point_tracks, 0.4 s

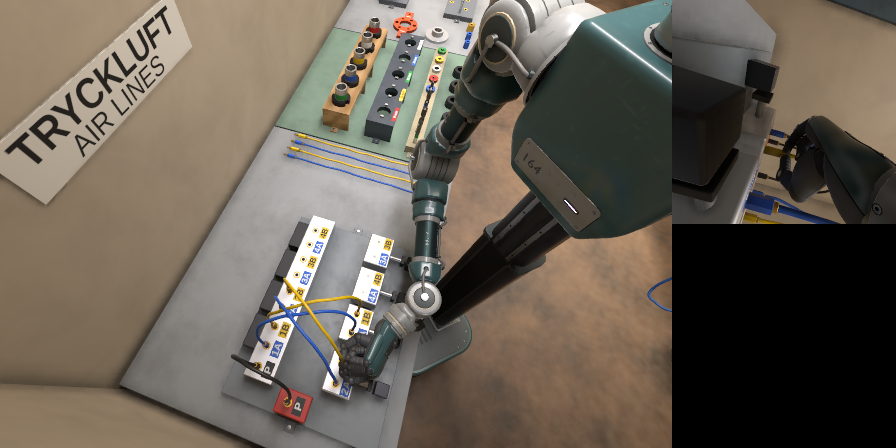R 0 288 677, -94 18 29, -2 81 -58, 0, tips 17 42 104, 19 57 107, 6 45 64, -10 42 56, -22 42 51. Base. Camera 821, 2 -48 -88
0: (391.5, 355.6, 0.642)
1: (335.3, 354.3, 0.683)
2: (335.1, 364.3, 0.671)
3: (0.017, 0.042, 0.104)
4: (0.019, 0.057, 0.107)
5: (0.006, 0.045, 0.064)
6: (-0.010, 0.042, 0.056)
7: (-0.022, 0.042, 0.051)
base: (0.000, 0.000, 0.000)

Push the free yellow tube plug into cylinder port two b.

0: (391.8, 355.5, 0.645)
1: (335.8, 351.2, 0.688)
2: (335.6, 366.5, 0.671)
3: (0.018, 0.028, 0.107)
4: (0.017, 0.065, 0.108)
5: (0.006, 0.043, 0.071)
6: (-0.010, 0.041, 0.063)
7: (-0.021, 0.040, 0.056)
